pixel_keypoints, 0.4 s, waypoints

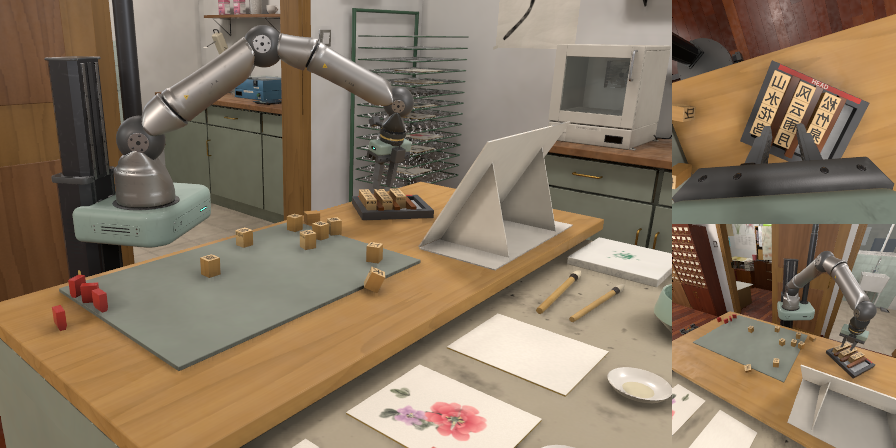R 127 -110 1608, -14 88 46, 81 -17 57, 35. Base. Camera 468, 1 -95 -30

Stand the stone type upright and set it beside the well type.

R547381487524443481532437491 B500500500
